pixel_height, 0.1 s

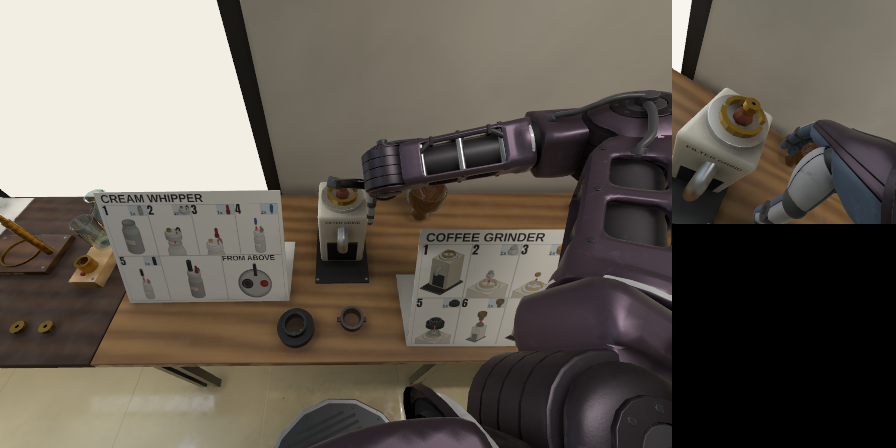R 79 435 400, -1 100 0, 23 1 97, 69, tips 13 -1 104, 20 80 105, 6 80 105, -8 34 55, -18 32 51. Base. Head -22 51. Camera 703, 0 78 63, 100 0 0

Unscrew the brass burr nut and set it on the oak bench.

R357182294501519499501t500500500i500500500m500500500r500500500l500500500 B500500500
